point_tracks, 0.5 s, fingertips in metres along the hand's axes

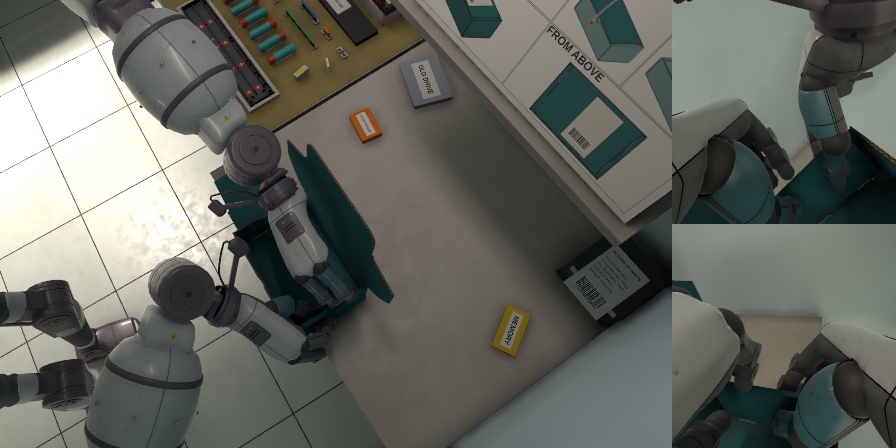R -28 163 893, 55 -4 83, 52 79 -31, 3, tips 23 49 151, 31 72 153, 6 73 153. L -3 103 865, 50 58 65, -31 -58 75, 20, tips 22 -37 153, 30 -78 154, 5 -78 154. Base. Camera 934, -6 -33 -94
0: (273.4, 333.0, 0.793)
1: (315.3, 312.2, 0.897)
2: (322.2, 323.6, 0.890)
3 thumb: (0.023, 0.049, 0.151)
4 index: (0.031, 0.072, 0.153)
5 middle: (0.006, 0.073, 0.153)
10: (293.9, 245.2, 0.787)
11: (329.7, 277.1, 0.880)
12: (337.2, 293.4, 0.850)
13 thumb: (0.022, -0.037, 0.153)
14 index: (0.030, -0.078, 0.154)
15 middle: (0.005, -0.078, 0.154)
base: (0.000, 0.000, 0.000)

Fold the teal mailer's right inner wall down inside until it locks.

0: (274.4, 333.2, 0.797)
1: (316.2, 313.2, 0.900)
2: (322.3, 323.3, 0.894)
3 thumb: (0.023, 0.075, 0.139)
4 index: (0.029, 0.052, 0.144)
5 middle: (0.006, 0.064, 0.149)
10: (295.3, 247.0, 0.808)
11: (330.2, 278.1, 0.901)
12: (337.5, 293.8, 0.870)
15 middle: (0.006, -0.078, 0.154)
